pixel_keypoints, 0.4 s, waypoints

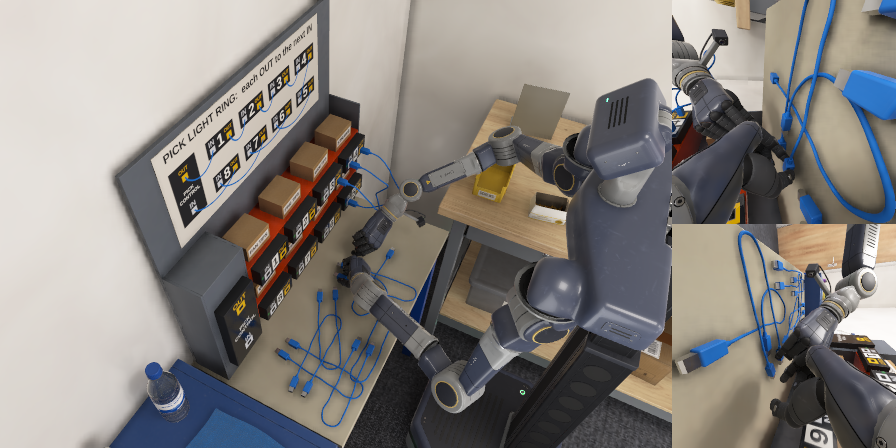R 61 67 1566, -70 35 62, -20 74 -64, 15, tips 15 26 124, 16 68 125, 6 43 74, -10 40 66, -21 39 59. L 22 158 1534, -62 19 76, -49 66 -57, 1, tips 14 -35 124, 16 -59 126, 6 -44 69, -10 -40 62, -21 -40 56. Base. Camera 1280, 1 -65 -76

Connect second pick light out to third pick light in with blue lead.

R541529490513540493510557489t500500500i500500500m500500500r500500500l500500500 L530580467501589470503584467t503483494i502519493m500500495r500499495l500499497 B500500500
